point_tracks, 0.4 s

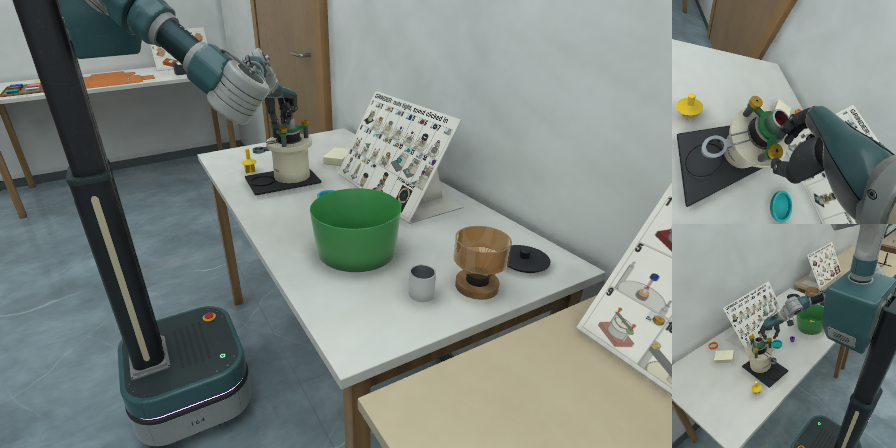R -167 -311 1367, 9 83 54, 42 -53 74, 30, tips 15 24 124, 24 69 125, 6 69 125, -10 42 63, -22 40 57. Base. Camera 1333, -4 -88 -48
0: (273.8, 81.8, 1.302)
1: (276.2, 124.2, 1.348)
2: (284.5, 118.3, 1.385)
3: (0.015, 0.024, 0.124)
4: (0.024, 0.069, 0.125)
5: (0.006, 0.069, 0.125)
6: (-0.010, 0.042, 0.063)
7: (-0.022, 0.040, 0.057)
base: (0.000, 0.000, 0.000)

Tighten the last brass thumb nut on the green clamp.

0: (278.0, 81.2, 1.298)
1: (282.0, 123.7, 1.345)
2: (280.5, 117.7, 1.386)
6: (-0.010, 0.040, 0.065)
7: (-0.021, 0.040, 0.059)
